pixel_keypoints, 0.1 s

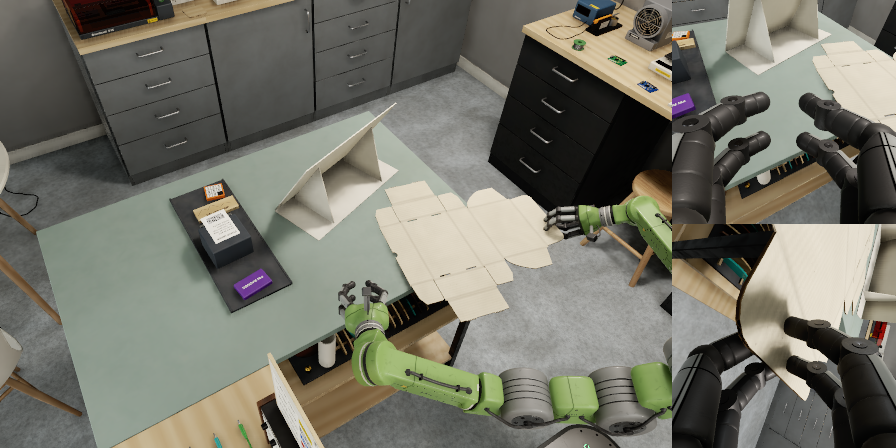R 668 5 1612, -82 17 55, -50 -68 -54, 0, tips 19 -7 146, 18 7 146, -18 8 146, -18 -6 146. L 57 158 1191, -7 -41 91, 100 -5 6, 22, tips 18 19 147, 18 -19 146, -18 -19 146, -18 19 146. Base. Camera 2075, 1 -67 -75

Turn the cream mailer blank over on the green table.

R751473520712490516710484516t500525485i500464474m500462474r500534475 L530645500533599500514601500t500500500i500500500m500500500r500500500 B500500500
